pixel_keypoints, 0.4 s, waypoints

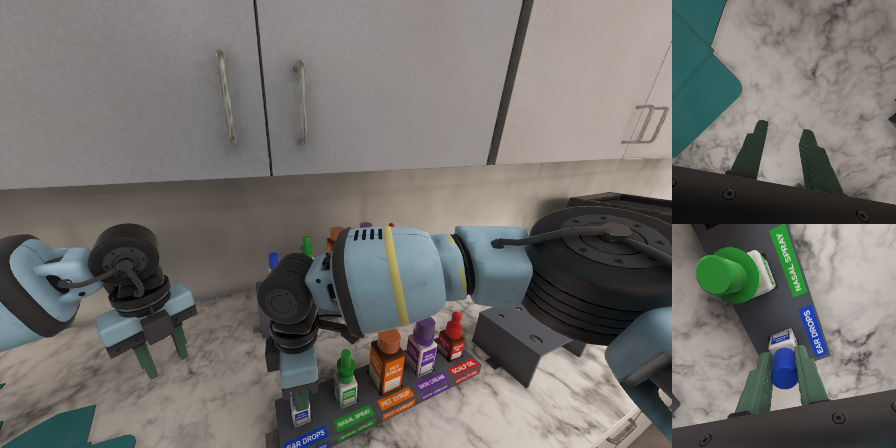R -58 279 373, 1 94 34, 22 33 -92, 23. L -292 235 388, 0 94 35, 62 -28 73, 34. Base. Camera 472, 0 -94 -34

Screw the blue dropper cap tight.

R460667501464722523467780476 L311617500 B500500500
